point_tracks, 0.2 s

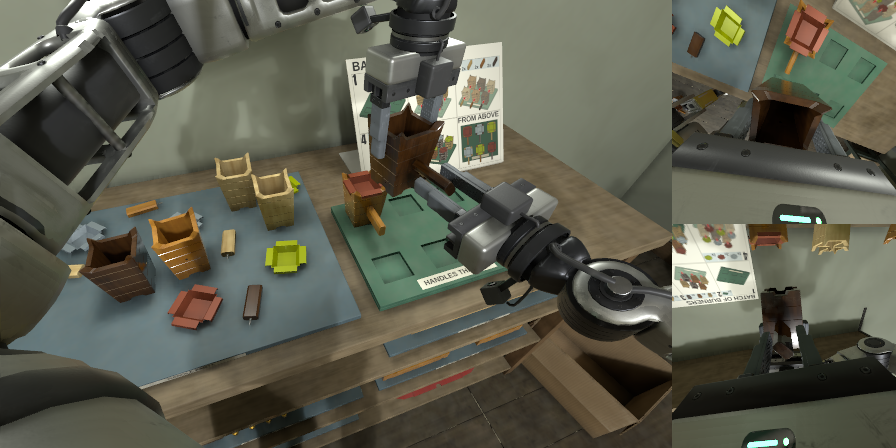R 131 -56 402, -51 -60 62, -85 48 -24, 34. L 93 -118 435, 0 70 71, 86 -36 35, 71. Base. Head 26 45. Camera 1339, 0 -71 -71
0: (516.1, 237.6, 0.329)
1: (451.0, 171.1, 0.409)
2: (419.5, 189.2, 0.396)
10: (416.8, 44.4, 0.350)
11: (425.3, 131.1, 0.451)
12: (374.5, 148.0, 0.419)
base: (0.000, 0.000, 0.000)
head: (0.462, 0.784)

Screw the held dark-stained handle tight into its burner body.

0: (516.1, 237.3, 0.328)
1: (450.4, 164.7, 0.399)
2: (420.5, 194.9, 0.405)
10: (416.8, 43.8, 0.350)
11: (422.8, 131.6, 0.449)
12: (377.5, 146.6, 0.420)
